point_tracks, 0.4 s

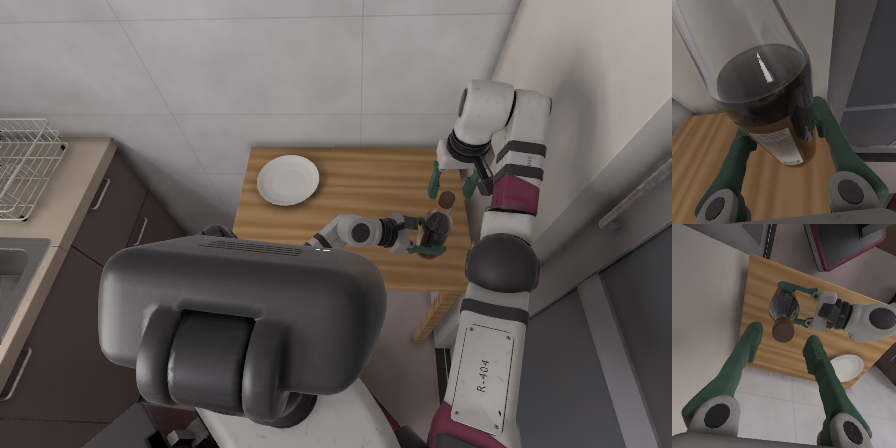R 228 -69 708, 5 51 86, -100 2 4, 53. L 239 29 875, 93 7 35, 13 85 -51, 65. Camera 919, -5 -51 -86
0: (466.1, 146.2, 0.605)
1: (468.4, 187.6, 0.706)
2: (431.3, 188.6, 0.709)
10: (389.6, 232.0, 0.833)
11: (437.5, 250.4, 0.853)
12: (428.3, 220.4, 0.896)

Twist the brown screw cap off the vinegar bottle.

0: (465.7, 146.4, 0.603)
1: (457.8, 188.0, 0.706)
2: (441.1, 188.5, 0.707)
10: (390.5, 228.3, 0.812)
11: (439.1, 245.4, 0.834)
12: (430.6, 218.2, 0.873)
